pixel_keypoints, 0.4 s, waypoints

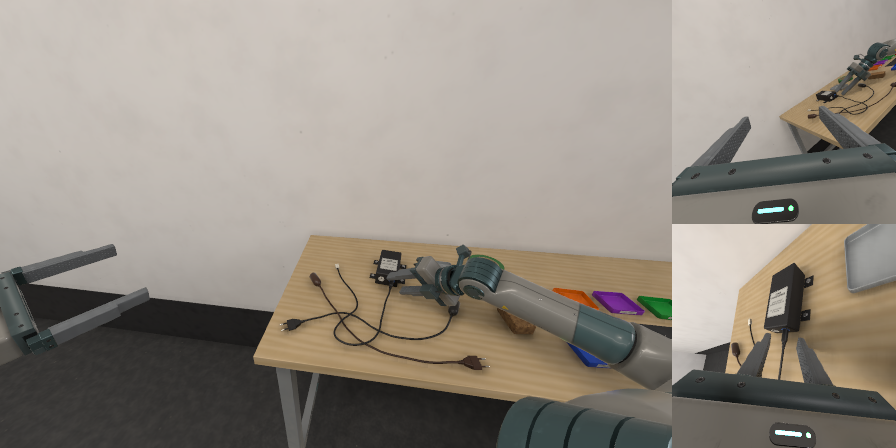R 182 174 772, -46 23 86, 66 73 16, 49. L -386 89 477, 60 -30 74, 76 51 -41, 128. Camera 553, 0 -89 -46

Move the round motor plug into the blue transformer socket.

R610557388557547408599597406 L191624499306609499272538499
